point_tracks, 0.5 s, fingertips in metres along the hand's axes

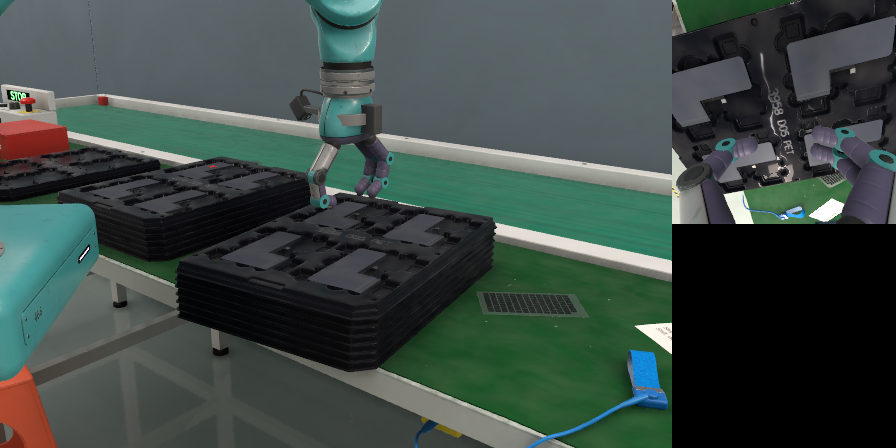R 15 -25 793, 2 95 32, 68 -25 69, 48, tips 0 -31 109, 10 31 109, -10 31 109. Camera 325, 0 -95 -31
0: (346.7, 97.4, 0.754)
1: (327.7, 208.5, 0.770)
2: (366.5, 195.2, 0.817)
3 thumb: (0.000, -0.031, 0.109)
4 index: (0.010, 0.031, 0.109)
5 middle: (-0.010, 0.031, 0.109)

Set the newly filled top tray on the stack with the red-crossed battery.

0: (348.9, 134.4, 0.766)
1: (330.2, 243.1, 0.781)
2: (368.3, 227.9, 0.828)
3 thumb: (0.000, -0.032, 0.109)
